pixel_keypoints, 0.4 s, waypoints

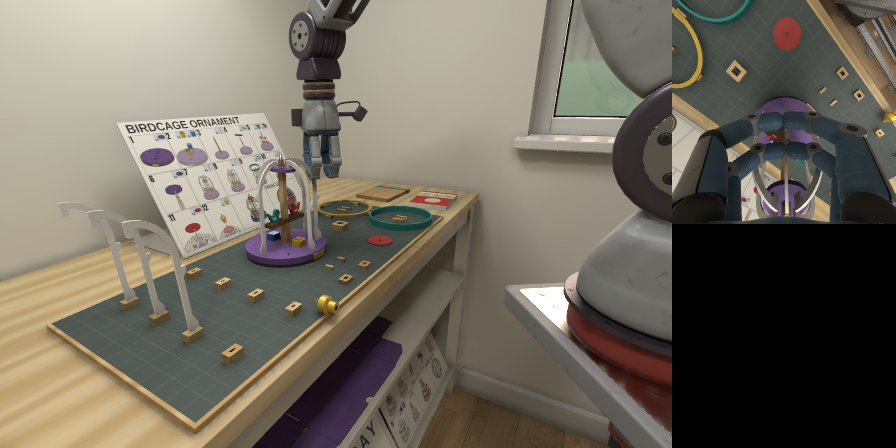R -28 -88 729, 2 94 33, 23 32 -92, 0, tips 18 -8 130, 18 5 130, -18 9 130, -18 -6 130. Base. Camera 1105, -2 -95 -33

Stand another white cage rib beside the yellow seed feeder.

R483334498484426498486429498t500502499i500498498m500496499r500503499 B500500500
